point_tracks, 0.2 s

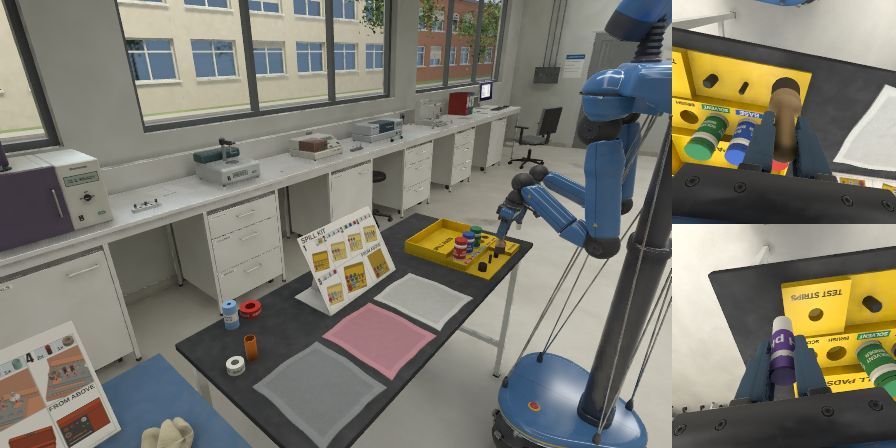R 841 -27 1733, -13 85 50, -62 32 -71, 24. L 653 40 1488, -12 85 52, -68 31 -67, 23. Base. Camera 832, -3 -92 -39
0: (528.3, 193.9, 1.672)
1: (519.5, 215.7, 1.748)
2: (516.8, 218.7, 1.717)
10: (511.5, 206.6, 1.426)
11: (498.4, 234.9, 1.474)
12: (502.6, 231.3, 1.503)
base: (0.000, 0.000, 0.000)

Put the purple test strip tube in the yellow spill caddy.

0: (522.0, 197.2, 1.668)
1: (513.1, 219.1, 1.742)
2: (510.9, 222.0, 1.713)
10: (511.5, 206.7, 1.426)
11: (498.7, 234.7, 1.476)
12: (502.3, 231.6, 1.500)
